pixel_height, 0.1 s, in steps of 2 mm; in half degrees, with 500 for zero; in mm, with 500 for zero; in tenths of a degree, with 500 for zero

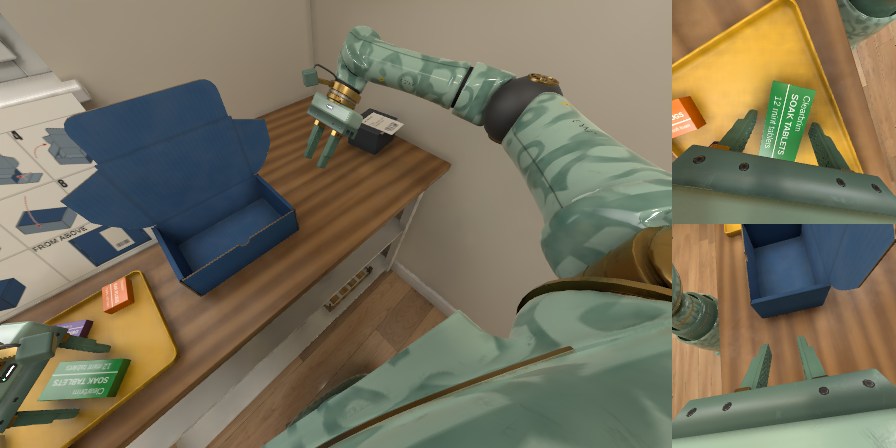R -46 318 428, -45 80 -41, -68 -1 73, 37. L -395 425 17, 13 99 0, 4 -1 -100, 72. Base. Camera 1243, 0 80 60, 100 0 0

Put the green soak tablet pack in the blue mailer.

R315157463 L082377410500500500470 B500500500
